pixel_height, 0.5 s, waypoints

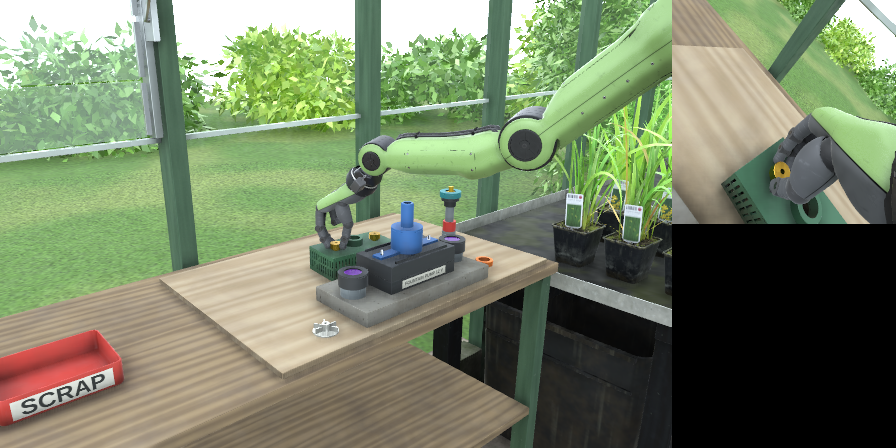R -8 403 1129, 4 100 6, -84 0 55, 17, tips 15 30 125, 24 62 125, 7 62 125, -10 43 56. Base. Camera 486, -1 31 95, 100 2 0

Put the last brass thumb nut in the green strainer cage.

R334241082500500500506t500498500i500504500m500504500r500499501 B500500500
